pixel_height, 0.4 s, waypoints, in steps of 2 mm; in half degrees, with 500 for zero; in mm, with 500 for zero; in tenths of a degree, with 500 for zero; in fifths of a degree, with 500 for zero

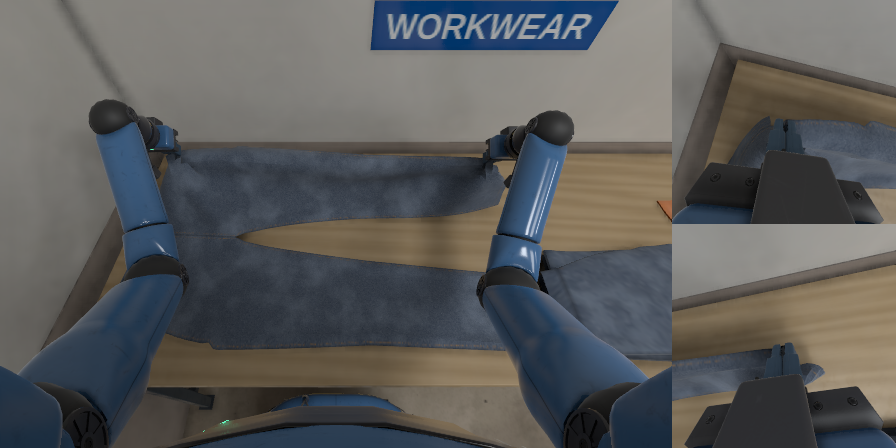R 403 563 608, -1 82 57, 100 1 0, 5. L -423 549 621, -2 82 57, 100 -1 4, 5. Base. Head 0 55. Camera 1535, 0 82 57, 100 0 0

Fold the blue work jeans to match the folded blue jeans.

R491157489502501499495 L170148497502500501495 B500500500 E501500
